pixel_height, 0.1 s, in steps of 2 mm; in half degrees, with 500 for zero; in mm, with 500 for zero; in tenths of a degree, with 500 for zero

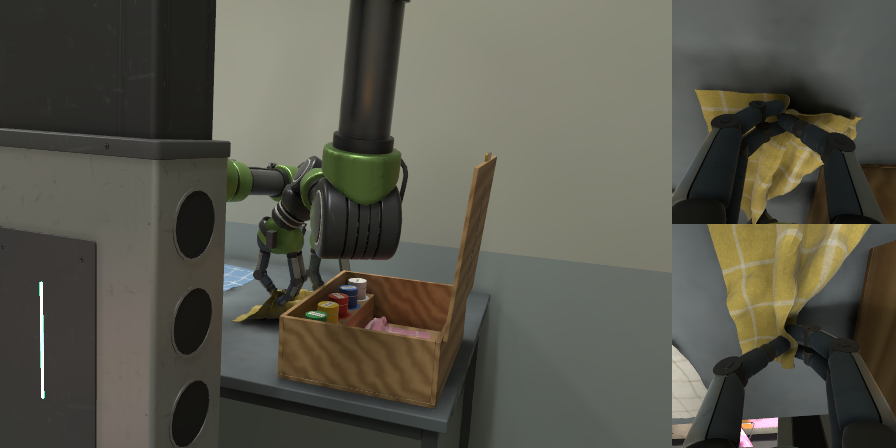R -92 347 1115, 0 100 0, 93 0 -36, 0, tips 0 -2 140, 12 9 145, -12 10 145. L 1 376 1264, 0 100 0, 92 0 -40, 0, tips 0 2 140, 12 -8 146, -12 -2 144. Base. Camera 1200, 1 18 98, 100 -5 0

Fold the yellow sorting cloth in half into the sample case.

R277295426t500513493i500486494m500487494 L327290412500500500500t500507502i500499499m500492501 B500500500
